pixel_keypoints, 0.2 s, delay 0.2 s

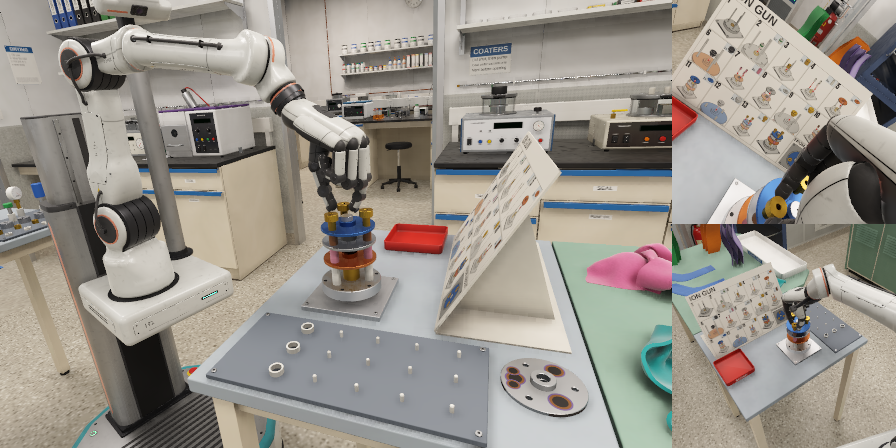R 13 -43 724, 7 94 32, 93 5 -37, 10, tips 20 44 177, 22 88 179, 10 63 99, -14 58 88, -31 58 79. Base. Camera 373, -7 -94 -33

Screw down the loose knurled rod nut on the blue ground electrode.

R501368501499464499512465502t484504499i516496499m500500500r500500499l500500500 B500500500
